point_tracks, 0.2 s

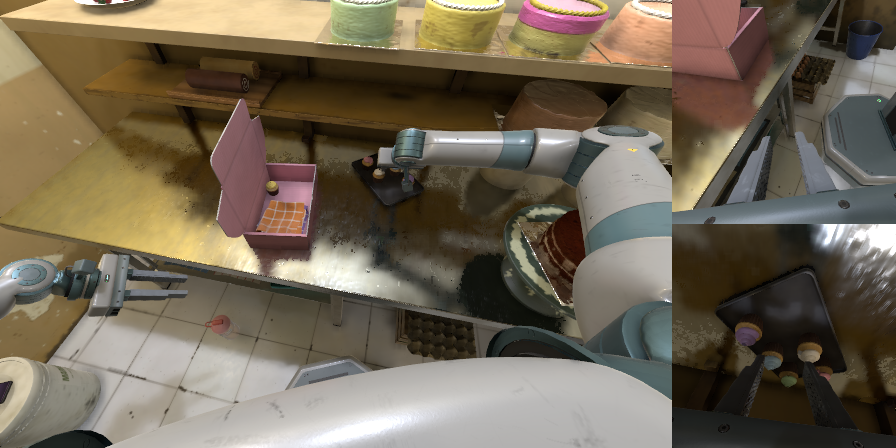R 195 -190 838, 8 -4 100, -99 -7 7, 55. L -406 164 649, 67 22 71, 33 77 -55, 33. Base. Head -12 54. Camera 662, 0 -58 -81
0: (398.9, 159.3, 0.718)
1: (403.6, 167.6, 0.835)
2: (381.4, 166.4, 0.840)
10: (121.8, 283.5, 0.563)
11: (180.3, 294.8, 0.634)
12: (180.5, 276.4, 0.663)
base: (0.000, 0.000, 0.000)
head: (-0.201, 0.948)

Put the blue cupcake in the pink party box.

0: (399.2, 157.6, 0.734)
1: (406.2, 166.4, 0.848)
2: (384.5, 163.3, 0.858)
10: (121.7, 283.6, 0.563)
11: (180.2, 294.9, 0.634)
12: (180.4, 276.5, 0.663)
